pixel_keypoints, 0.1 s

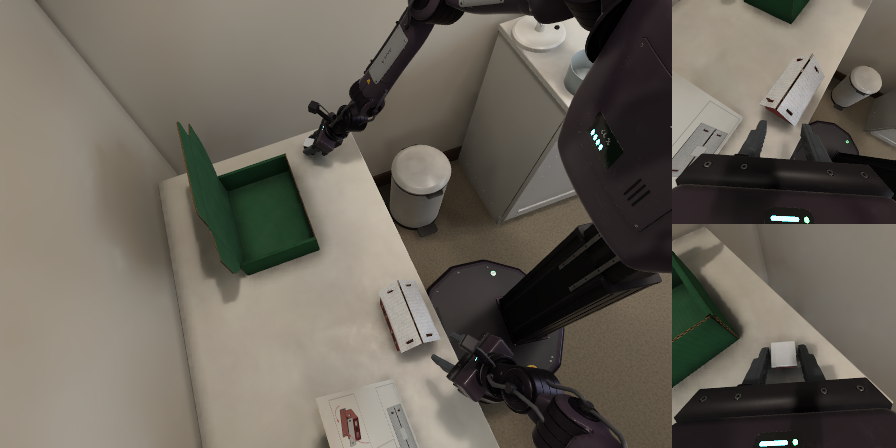R -78 -239 1199, -57 17 80, 29 -87 39, 41. L 224 252 794, -34 0 94, 70 -67 25, 49. Base. Camera 994, -9 -43 -90

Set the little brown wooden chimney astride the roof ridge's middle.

R496360500470391501475371499 L652716500620667500599705500 B500500500
